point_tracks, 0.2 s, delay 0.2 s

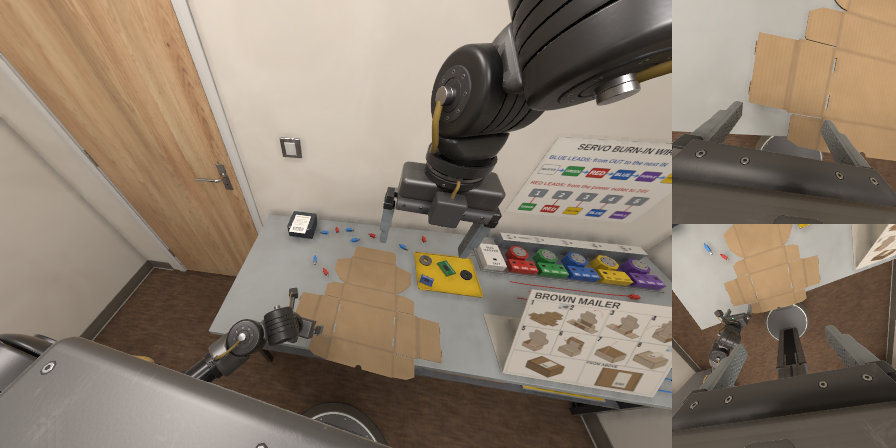R 137 27 351, 0 70 71, 97 18 -18, 110. L -107 328 736, 13 39 91, 96 18 -21, 110. Base. Camera 1641, 0 -70 -71
0: (450.6, 174.8, 0.266)
1: (380.7, 232.3, 0.363)
2: (466.7, 248.6, 0.340)
10: (291.3, 323.8, 0.626)
11: (321.3, 328.4, 0.722)
12: (284.4, 317.6, 0.749)
base: (0.000, 0.000, 0.000)

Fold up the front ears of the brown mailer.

0: (450.6, 174.9, 0.266)
1: (380.7, 232.3, 0.363)
2: (466.7, 248.6, 0.340)
10: (285.2, 328.3, 0.625)
11: (314.4, 332.9, 0.723)
12: (277.0, 323.2, 0.744)
